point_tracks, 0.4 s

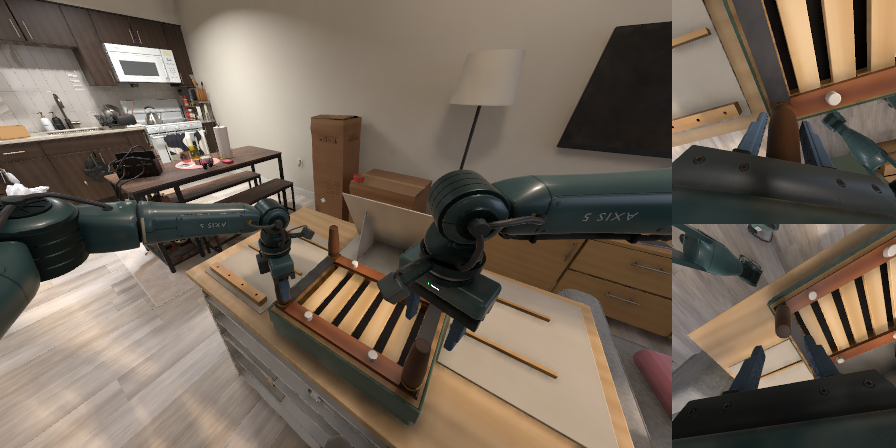R 145 155 345, 7 83 55, -63 -39 67, 56. L -134 163 566, -1 86 51, 44 46 -77, 45. Base. Camera 584, 0 -86 -52
0: (445.3, 267.6, 0.279)
1: (453.6, 342.1, 0.320)
2: (408.5, 308.0, 0.370)
10: (275.6, 249.5, 0.505)
11: (285.2, 296.5, 0.541)
12: (278.7, 278.9, 0.591)
base: (0.000, 0.000, 0.000)

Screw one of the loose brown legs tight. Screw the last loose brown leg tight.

0: (445.7, 276.4, 0.293)
1: (450.3, 349.7, 0.331)
2: (406.3, 316.0, 0.380)
10: (275.6, 249.6, 0.504)
11: (285.2, 296.5, 0.541)
12: (278.7, 278.9, 0.591)
